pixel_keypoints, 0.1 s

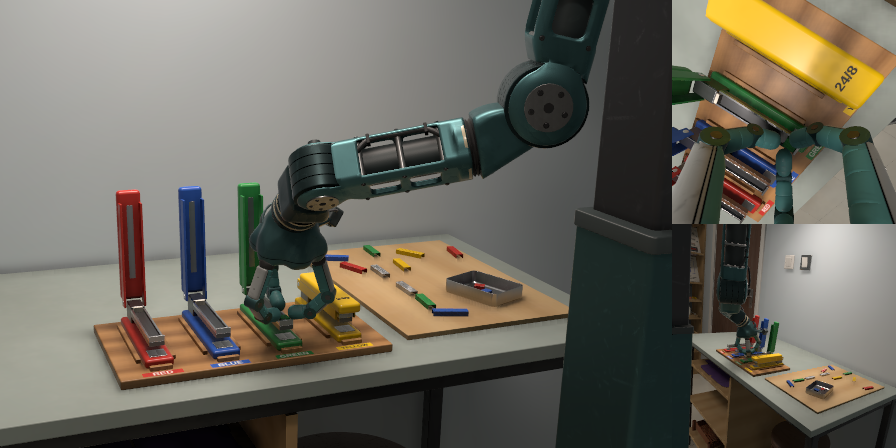R -72 121 1220, -11 90 43, 38 44 -82, 14, tips 0 -14 136, 14 8 136, -14 8 136. Base. Camera 473, 3 -97 -25

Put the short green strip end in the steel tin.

R452510499441622498448639501t500500500i499499500m501499500 B500500500
